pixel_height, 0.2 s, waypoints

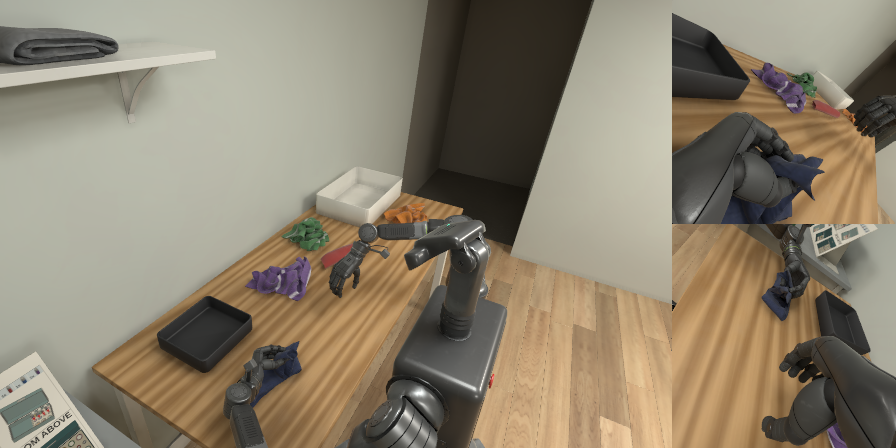R 85 920 1111, 0 100 0, -76 0 -65, 59, tips 15 10 124, 21 84 126, 4 84 125, -13 84 122, -28 86 109. L -116 982 859, 80 26 54, 56 0 -83, 15, tips 15 -31 125, 21 -61 126, 4 -60 125, -12 -61 121, -28 -63 109. Base. Camera 1052, 2 50 86, 100 -5 0

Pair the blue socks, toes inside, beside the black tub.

R346289132500500500499t500500500i500500500m500500500r500500500l500500500 L280355070500498500502t500499500i500499499m500496500r500498500l500498500 B500500500
